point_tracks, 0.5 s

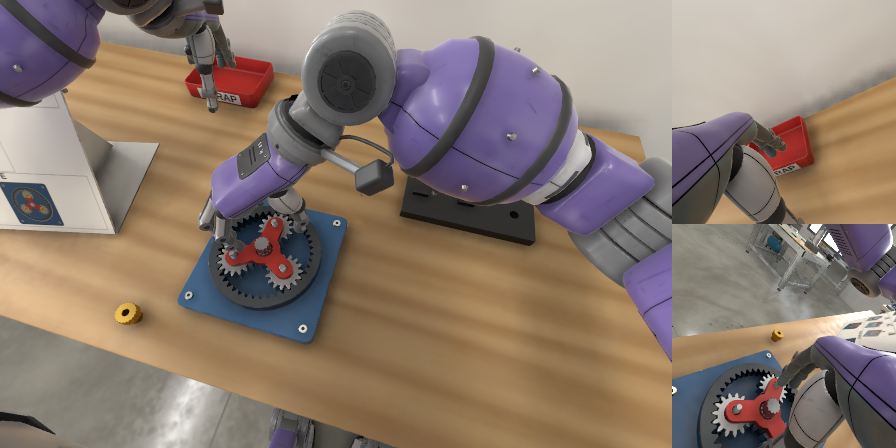R -90 10 385, -2 50 87, -97 20 -14, 67, tips 15 3 125, 24 81 126, 6 89 125, -10 40 66. L -186 -229 489, 0 50 86, -1 86 -50, 94, tips 15 8 124, 24 -101 126, 6 -102 125, -10 -41 66. Base. Head 15 60. Camera 420, 0 -50 -86
0: (239.8, 168.7, 0.281)
1: (297.8, 224.1, 0.391)
2: (228.0, 238.5, 0.379)
3: (0.015, 0.003, 0.125)
4: (0.024, 0.081, 0.126)
5: (0.006, 0.089, 0.125)
6: (-0.010, 0.040, 0.066)
10: (187.2, -7.7, 0.385)
11: (210.6, 103.3, 0.460)
12: (224.9, 57.9, 0.518)
13: (0.015, 0.008, 0.124)
14: (0.024, -0.101, 0.126)
15: (0.006, -0.102, 0.125)
16: (-0.010, -0.041, 0.066)
base: (0.000, 0.000, 0.000)
head: (0.268, 1.043)

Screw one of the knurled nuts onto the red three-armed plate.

0: (364.5, 123.9, 0.296)
1: (384.2, 196.6, 0.400)
2: (326.3, 194.0, 0.401)
3: (0.015, 0.010, 0.125)
4: (0.024, 0.075, 0.126)
5: (0.006, 0.082, 0.125)
6: (-0.010, 0.040, 0.067)
10: (187.6, -7.7, 0.385)
11: (210.8, 103.3, 0.460)
12: (225.2, 57.9, 0.518)
15: (0.006, -0.101, 0.125)
